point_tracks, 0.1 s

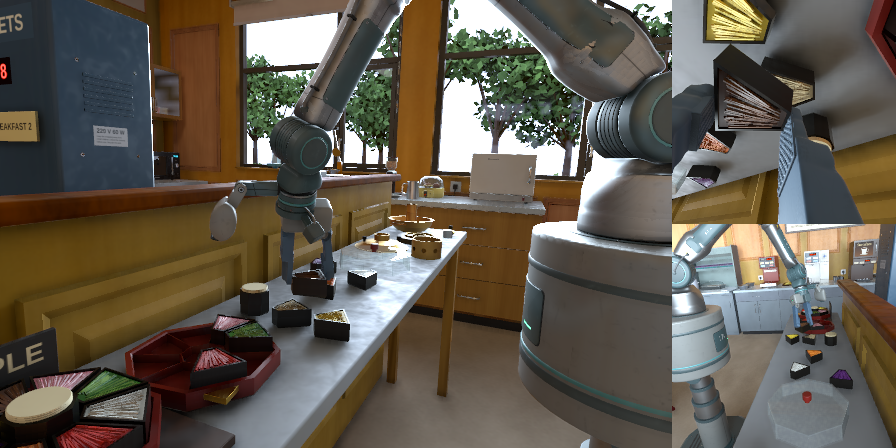R -82 93 757, -11 87 49, -97 0 -22, 57. Base. Camera 309, 3 -99 -15
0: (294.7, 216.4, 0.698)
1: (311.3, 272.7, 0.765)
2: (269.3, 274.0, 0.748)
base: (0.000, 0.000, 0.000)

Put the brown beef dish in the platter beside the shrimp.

0: (289.9, 217.4, 0.687)
1: (301.7, 273.8, 0.757)
2: (262.1, 276.9, 0.729)
